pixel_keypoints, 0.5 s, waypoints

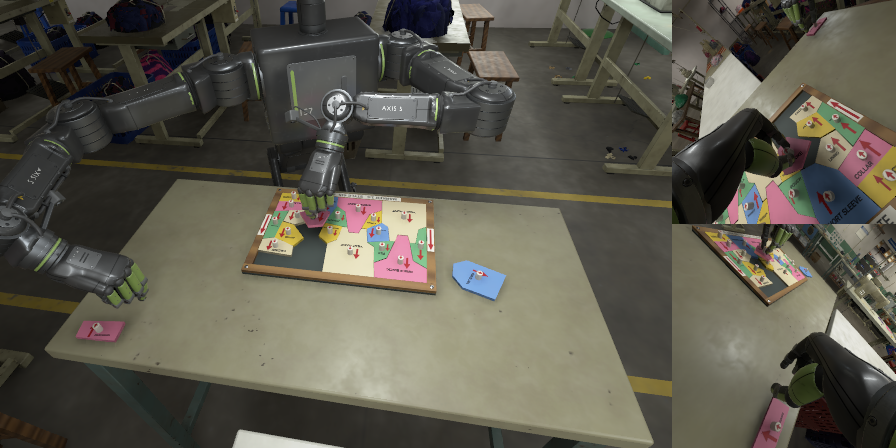R -379 131 684, 6 72 69, 100 -7 -1, 15, tips 15 26 125, 15 68 125, 6 44 74, -10 40 66, -21 39 60. L -46 -29 825, 3 74 68, 41 -63 67, 1, tips 15 -35 125, 16 -58 126, 7 -45 64, -10 -42 57, -22 -41 52. Base. Camera 608, -3 -73 -69

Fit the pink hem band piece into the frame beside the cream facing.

R214575466245636473259642464t500500500i500500500m500500500r500500500l500500500 L468423516474486512471491517t500492497i501508498m500500500r500500500l501501501 B500500500
